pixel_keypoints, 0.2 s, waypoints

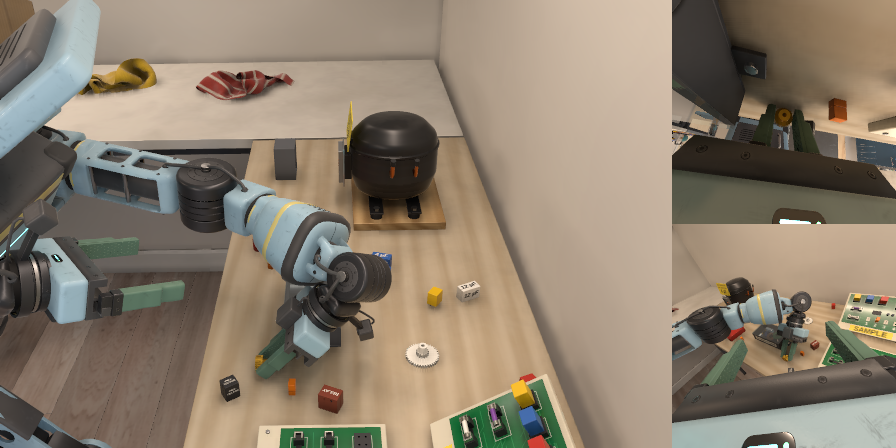R -217 51 801, 76 -7 64, 62 38 -69, 110. L -104 209 1044, -66 64 39, 1 52 -85, 24. Base. Camera 742, -1 -85 -53

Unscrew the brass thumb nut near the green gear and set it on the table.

L482634500429725493432684506 B500500500
